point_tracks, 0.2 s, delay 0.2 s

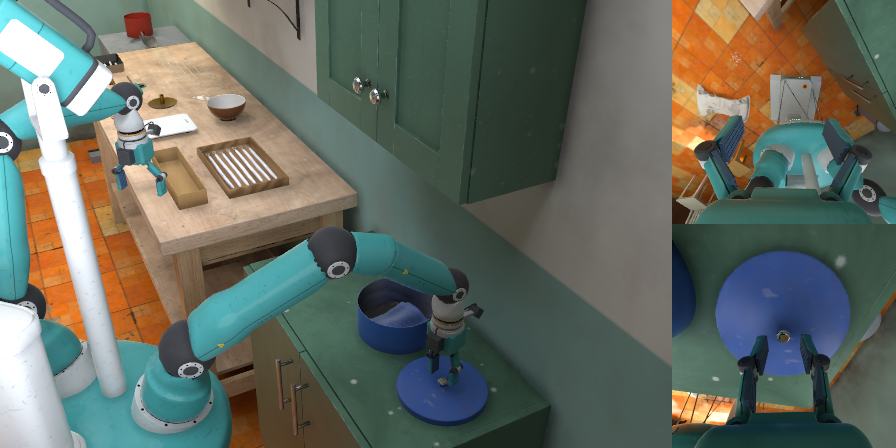R 233 321 1482, 2 85 52, 68 37 -63, 42. L -461 -78 1631, 1 85 52, 95 16 -28, 96. Camera 1111, -1 -85 -52
0: (446.0, 328.4, 1.419)
1: (431.5, 364.1, 1.501)
2: (453.7, 378.6, 1.462)
10: (133.2, 144.2, 1.569)
11: (162.9, 193.7, 1.615)
12: (120.8, 186.7, 1.648)

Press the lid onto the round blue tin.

0: (445.2, 337.0, 1.432)
1: (430.6, 371.9, 1.514)
2: (452.6, 386.5, 1.475)
